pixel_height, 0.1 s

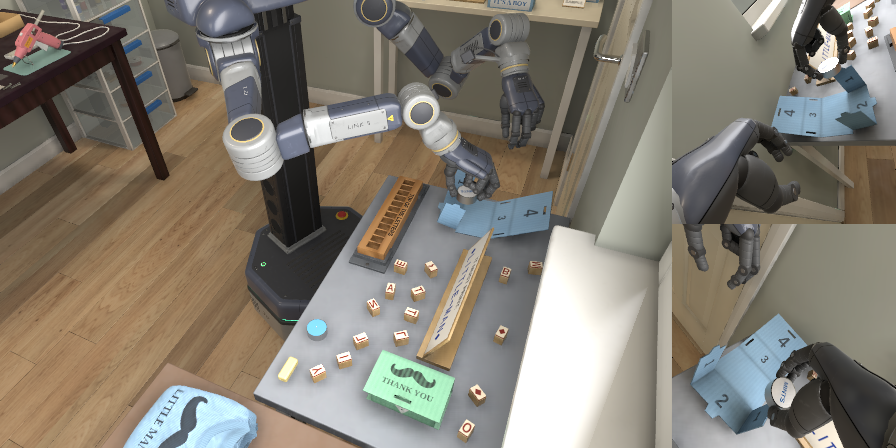R 230 674 789, -1 100 0, 99 1 -11, 36, tips 15 22 124, 24 73 125, 6 74 125, -10 42 56, -22 42 51. L 361 665 960, 1 100 -9, -16 9 98, 34, tips 15 -22 124, 24 -71 126, 6 -71 125, -10 -41 65, -21 -39 59. Base. Camera 779, -4 69 72, 100 6 0

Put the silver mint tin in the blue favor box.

R472199071500500499485t501507499i500497500m500496499r500500500l500500500 L510137114500500500501t500500500i500500500m500501500r500500500l500500500 B500500500
